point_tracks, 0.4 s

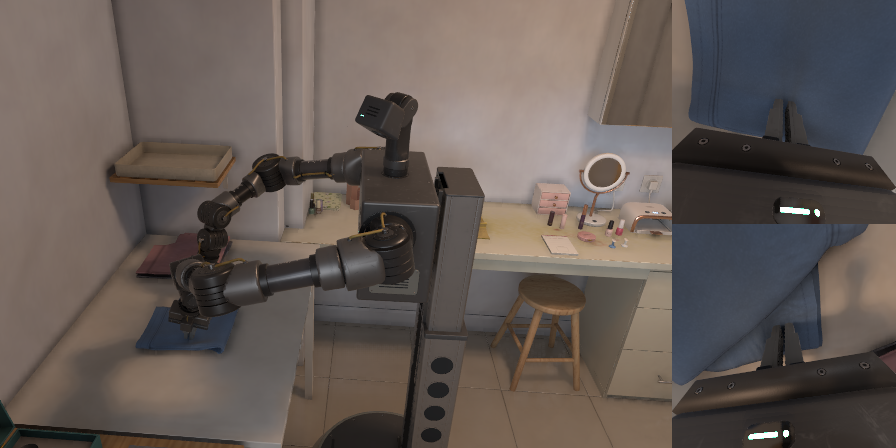R -450 229 1761, -30 88 37, -95 -29 -9, 5. L -429 323 1571, -22 71 67, 97 24 8, 6. Base. Camera 1062, 3 -89 -46
0: (205.5, 261.6, 1.717)
1: (201.4, 293.9, 1.762)
2: (193.9, 291.7, 1.760)
10: (190.1, 308.7, 1.490)
11: (192.7, 334.3, 1.572)
12: (184.0, 332.4, 1.570)
base: (0.000, 0.000, 0.000)

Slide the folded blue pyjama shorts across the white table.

0: (214.9, 264.1, 1.721)
1: (211.6, 296.5, 1.767)
2: (203.2, 294.2, 1.764)
10: (200.4, 311.5, 1.492)
11: (203.3, 337.1, 1.574)
12: (193.7, 335.1, 1.572)
